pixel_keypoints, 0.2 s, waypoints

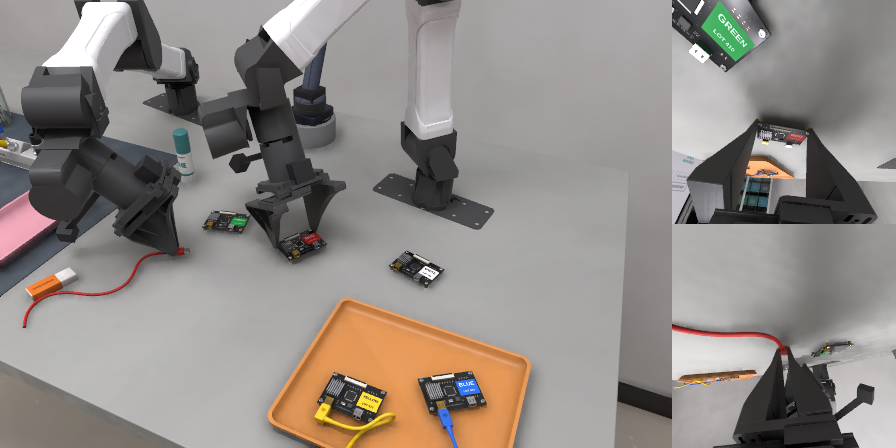R -240 33 797, 67 55 50, -12 -59 80, 10. L -64 13 828, 25 93 26, 82 -35 45, 64. Camera 531, 0 -80 -61

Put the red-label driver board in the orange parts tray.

R258440490331519494334507485 L430371479473477476429502482
